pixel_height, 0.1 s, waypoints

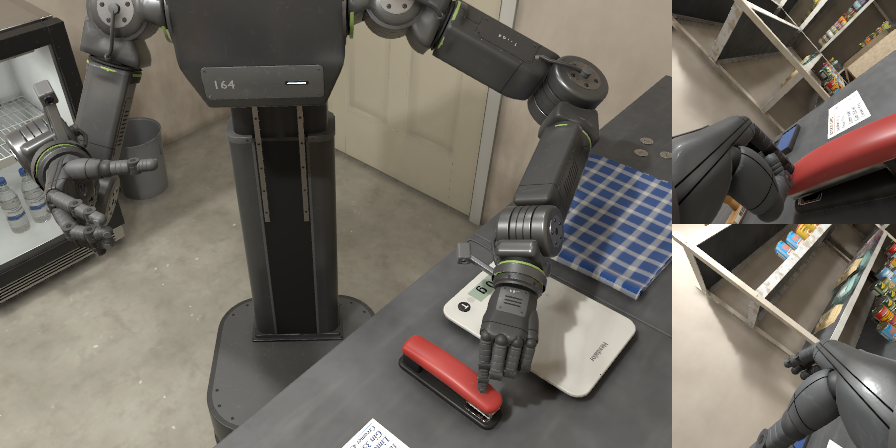R -220 365 501, 96 -12 -26, -26 2 -97, 81, tips 13 -10 103, 18 89 104, 3 90 105, -11 90 102, -24 88 86. L 168 624 457, -17 87 -46, 32 49 81, 0, tips 18 -37 67, 14 -45 106, 6 -37 62, -8 -34 56, -18 -32 50. Camera 673, -1 63 77, 100 2 0

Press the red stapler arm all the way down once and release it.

R124192308 L481389033502499501500t501500500i502508498m500501501r500500501l500500501
